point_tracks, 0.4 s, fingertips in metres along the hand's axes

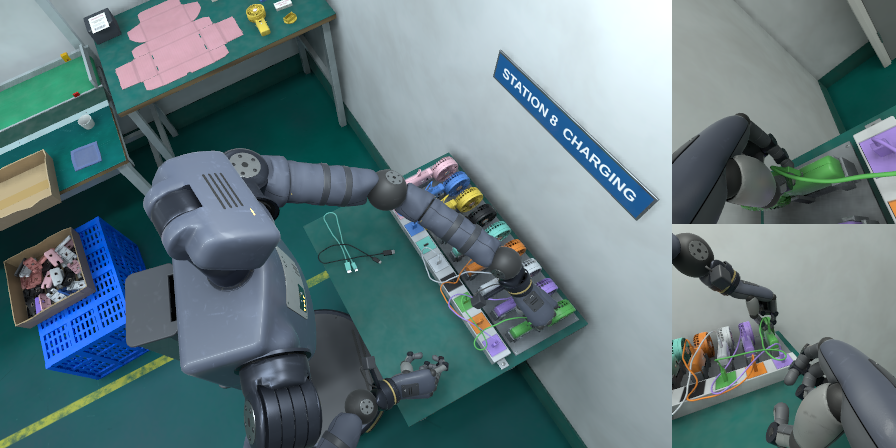R 228 322 1063, 41 -36 84, 90 3 -43, 11, tips 17 29 106, 18 66 108, 6 44 74, -10 40 66, -22 40 59. L 488 243 1081, 31 41 86, -58 -63 51, 0, tips 14 -42 123, 18 -58 126, 6 -45 63, -10 -43 56, -22 -42 51. Base. Camera 1224, -14 -45 -88
0: (414.9, 386.3, 0.962)
1: (421.0, 352.5, 1.070)
2: (433.5, 354.5, 1.057)
3 thumb: (0.017, 0.029, 0.106)
4 index: (0.018, 0.066, 0.108)
5 middle: (0.006, 0.044, 0.074)
6 ring: (-0.010, 0.040, 0.066)
7 little: (-0.022, 0.040, 0.059)
10: (533.8, 308.5, 0.978)
11: (526.5, 317.1, 1.086)
12: (533.0, 323.0, 1.075)
13 thumb: (0.014, -0.042, 0.123)
14 index: (0.018, -0.058, 0.126)
15 middle: (0.006, -0.045, 0.063)
16 ring: (-0.010, -0.043, 0.056)
17 little: (-0.022, -0.042, 0.051)
base: (0.000, 0.000, 0.000)

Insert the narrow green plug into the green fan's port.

0: (415.2, 385.9, 0.963)
1: (421.2, 352.2, 1.070)
2: (433.8, 354.2, 1.057)
5 middle: (0.006, 0.044, 0.073)
10: (529.8, 306.6, 0.988)
11: (524.0, 316.7, 1.094)
12: (531.2, 321.7, 1.084)
13 thumb: (0.018, -0.061, 0.115)
14 index: (0.020, -0.036, 0.116)
16 ring: (-0.010, -0.043, 0.055)
17 little: (-0.021, -0.042, 0.051)
